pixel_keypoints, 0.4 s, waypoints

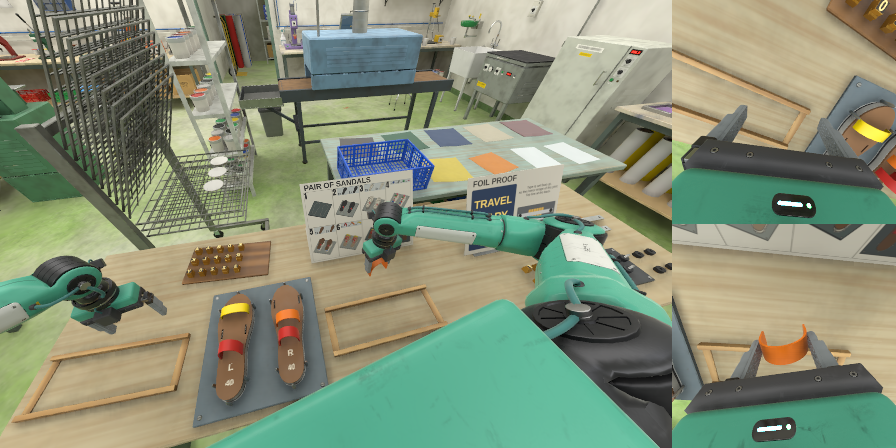R 137 133 737, 0 70 71, 89 -33 32, 66. L -519 249 585, 0 70 72, 91 -30 29, 105. Base. Head -23 46. Camera 1524, 0 -69 -72

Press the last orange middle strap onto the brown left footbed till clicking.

R546523496530566499550552495 L267610497329627498273657498 B543493583
